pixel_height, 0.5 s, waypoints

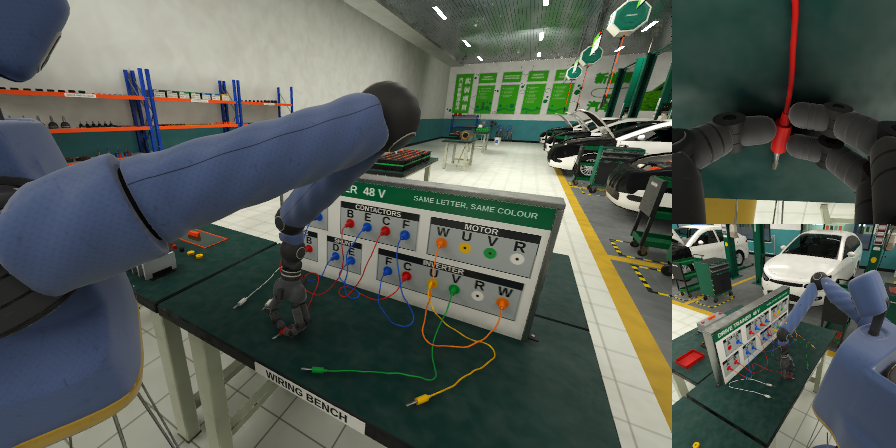R -146 639 772, -9 98 -15, 85 0 -53, 9, tips 0 -18 159, 15 13 158, -15 13 161. Base. Camera 642, 0 34 94, 100 -1 0

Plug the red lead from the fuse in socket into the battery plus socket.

R285329007500500500491t500520488i500487493m500483490 B500500500
